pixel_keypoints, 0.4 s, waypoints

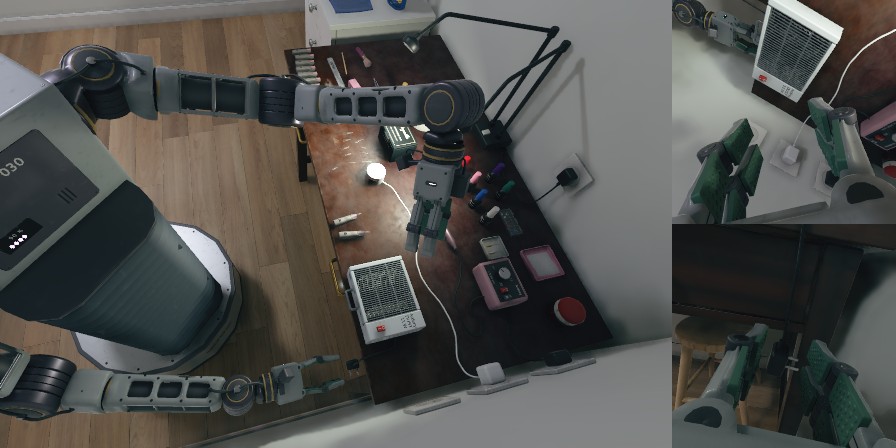R -9 371 855, 94 -10 33, 21 93 -31, 44. L 166 24 621, -4 88 47, 51 -39 77, 60. Camera 1549, 7 -45 -89

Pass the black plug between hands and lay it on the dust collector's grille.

R468726524510689520516728521 L601426500
